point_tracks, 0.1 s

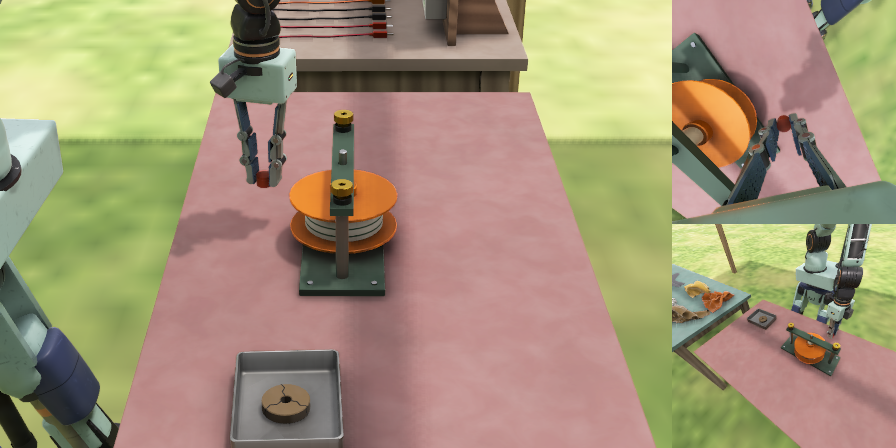R -106 -80 1566, 2 85 52, -96 -13 25, 21. Base. Camera 805, -1 -86 -50
0: (258.4, 93.3, 1.504)
1: (276.1, 170.0, 1.561)
2: (249.5, 166.6, 1.572)
base: (0.000, 0.000, 0.000)

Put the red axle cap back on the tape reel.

0: (263.1, 60.6, 1.474)
1: (273.9, 138.8, 1.535)
2: (260.3, 137.9, 1.538)
